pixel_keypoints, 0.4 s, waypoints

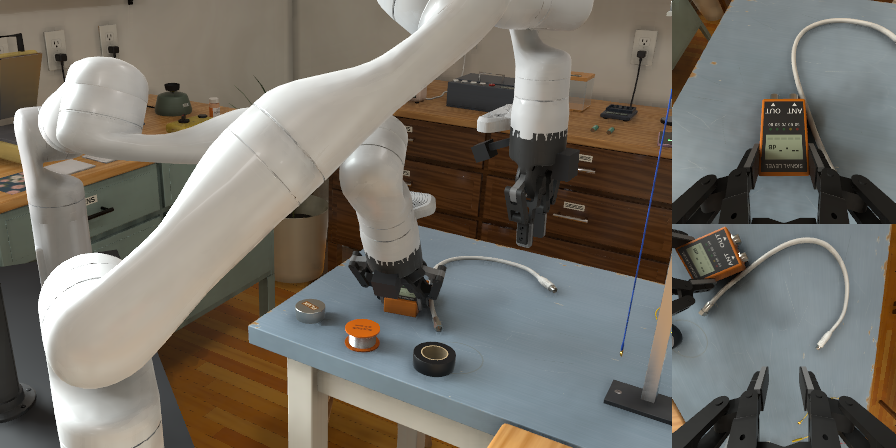R 281 2 1014, 4 92 40, 65 -33 69, 34. L 97 104 1038, 18 58 79, 94 14 -32, 49. Camera 514, 1 -93 -38

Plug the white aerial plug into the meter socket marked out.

R701383506685511507705493505 L545496491583579483546563491
